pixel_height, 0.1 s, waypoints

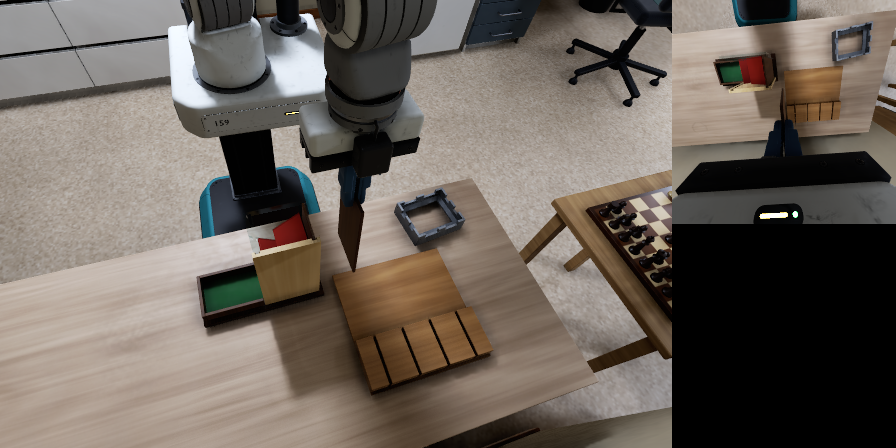R 39 366 277, 1 100 -5, 96 0 30, 3. Base. Camera 709, 4 84 54, 100 -5 0

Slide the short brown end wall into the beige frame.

R286166365505500504497 B500500500
